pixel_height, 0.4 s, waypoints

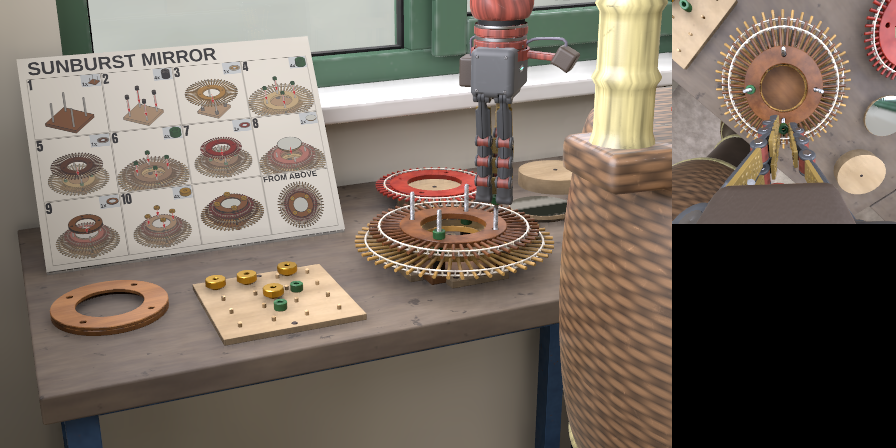R 193 361 1151, 0 100 0, 38 0 93, 14. Camera 474, -1 33 94, 100 3 0

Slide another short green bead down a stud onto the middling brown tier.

R495206083500500500495
